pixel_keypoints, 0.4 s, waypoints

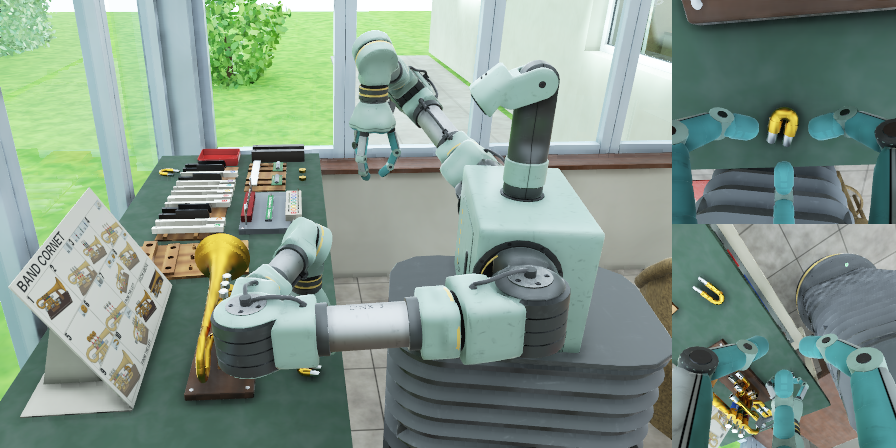R 75 -115 1225, 0 91 42, 53 36 -77, 31, tips 0 -24 147, 21 12 147, -20 12 147. L -60 251 1099, -4 92 40, -50 -36 79, 46, tips 0 31 132, 27 -16 132, -27 -16 133. Base. Camera 735, 0 -90 -43

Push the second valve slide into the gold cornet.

R536336500526412502542425498t500499500i501500500m500500500 L465611497452686485481697514t500499500i500500500m500500500
